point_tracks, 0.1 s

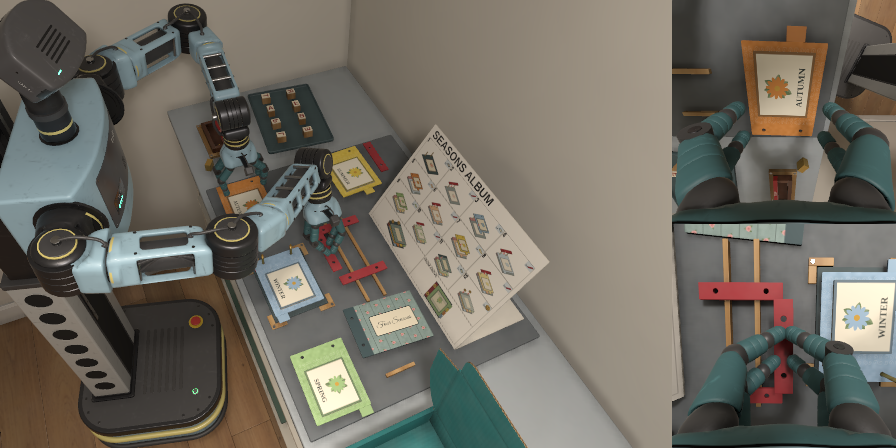R -20 53 1304, 13 84 53, -90 32 -29, 0, tips 19 -5 131, 19 8 130, -19 11 131, -19 -12 131. L -236 -108 1375, -4 61 79, -91 31 -28, 80, tips 19 48 131, 19 -48 131, -19 -48 131, -19 48 131. Base. Camera 1132, 4 -61 -79
0: (319.3, 201.9, 1.241)
1: (330.2, 243.7, 1.307)
2: (322.7, 246.4, 1.301)
3: (0.019, -0.005, 0.131)
4: (0.019, 0.008, 0.130)
5: (-0.019, 0.011, 0.131)
6: (-0.019, -0.012, 0.131)
10: (236.4, 145.4, 1.281)
11: (222.4, 185.8, 1.361)
12: (260.3, 174.3, 1.389)
13: (0.019, 0.048, 0.131)
14: (0.019, -0.048, 0.131)
15: (-0.019, -0.048, 0.131)
16: (-0.019, 0.048, 0.131)
base: (0.000, 0.000, 0.000)

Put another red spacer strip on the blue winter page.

0: (313.5, 197.1, 1.218)
1: (326.6, 238.7, 1.287)
2: (319.3, 242.2, 1.280)
3: (0.019, -0.003, 0.130)
4: (0.019, 0.005, 0.129)
5: (-0.019, 0.005, 0.129)
6: (-0.019, -0.006, 0.129)
10: (236.4, 145.4, 1.281)
11: (222.4, 185.8, 1.361)
12: (260.2, 174.3, 1.389)
13: (0.019, 0.049, 0.131)
